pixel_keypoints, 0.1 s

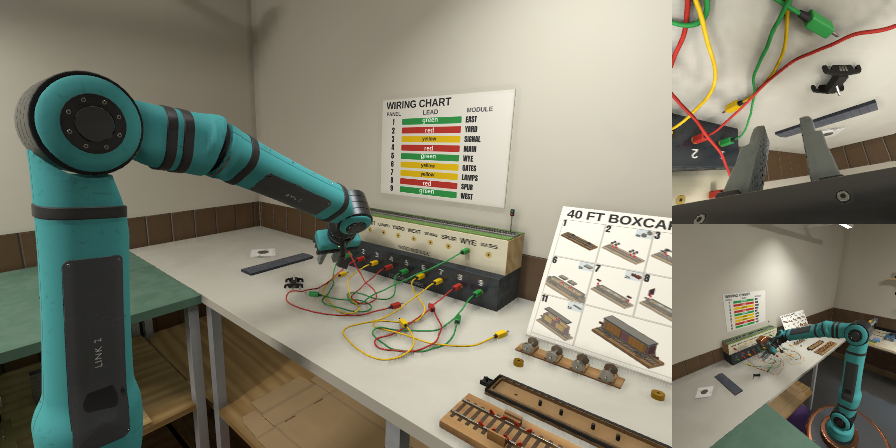R -23 95 1078, -26 55 80, -93 9 -37, 31. Camera 417, 0 -98 -21

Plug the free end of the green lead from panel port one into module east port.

R505527477495560476479565467
